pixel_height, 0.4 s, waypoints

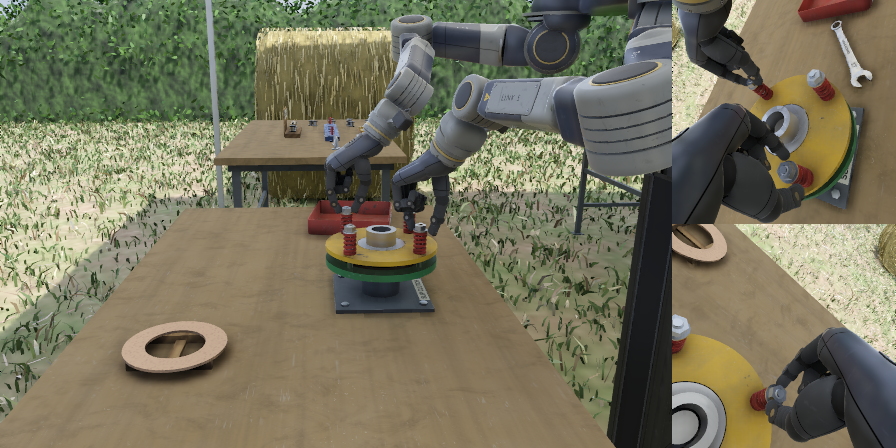R 19 272 1051, 0 100 1, -100 0 -7, 5, tips 16 32 124, 16 62 125, 7 44 70, -10 40 62, -21 39 56. L 143 275 936, 1 100 -1, 70 -1 -71, 16, tips 15 -25 124, 15 -68 126, 6 -43 71, -9 -40 64, -22 -39 58. Base. Camera 424, 0 28 96, 100 1 0

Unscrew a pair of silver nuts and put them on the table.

R346206151499437499495t499506498i501493498m500500497r500501499l500501499 L419223151501563500499t500499500i500501499m500499503r500500502l500500502 B500500500
